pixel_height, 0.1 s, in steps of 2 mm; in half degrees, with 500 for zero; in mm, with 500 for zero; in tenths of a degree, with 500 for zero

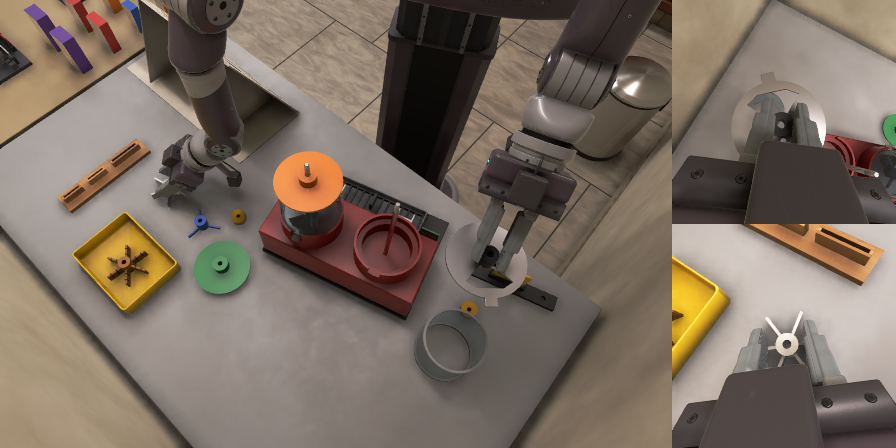R -357 826 498, -70 71 -1, -1 0 100, 40. L 194 535 215, -29 71 -65, -91 0 41, 21. Base. Camera 1667, 0 90 43, 100 0 0

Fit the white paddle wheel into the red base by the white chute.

R164181419500500500500 L490254566500500500491 B500500500
